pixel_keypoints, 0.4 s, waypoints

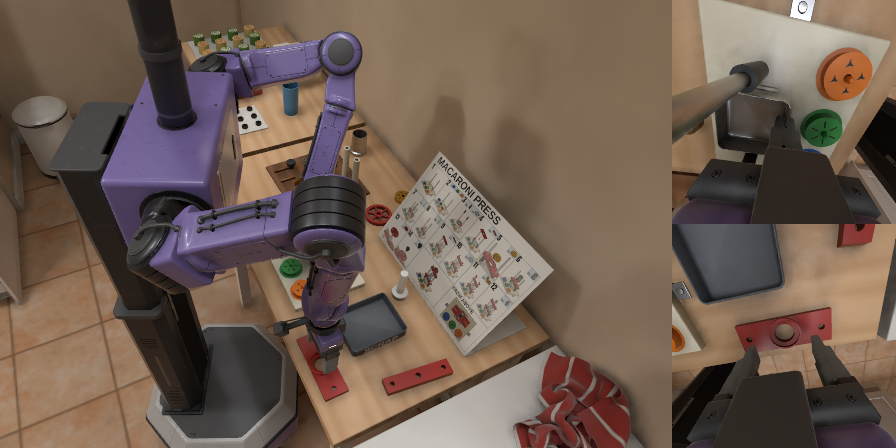R -32 282 1063, -5 67 74, 43 68 -59, 75. L -68 89 1278, -5 67 74, -90 30 -33, 2. Base. Camera 1825, 5 -67 -74

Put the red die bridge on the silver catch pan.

R486650508476665507494718507 L474498490468546489480539493 B500500500
